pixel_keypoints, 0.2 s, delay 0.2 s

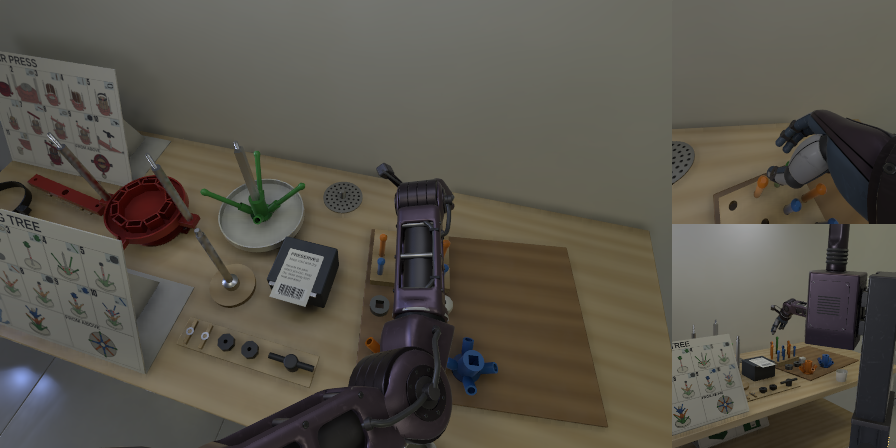R 162 -41 735, -19 27 94, 82 -49 31, 26, tips 12 20 105, 20 59 105, 5 59 105, -8 34 55, -18 33 50. Base. Camera 747, -5 -56 -83

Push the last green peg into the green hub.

R622441482583482486603465486t500500500i500500500m500500500r500500500l501500500 B500500500
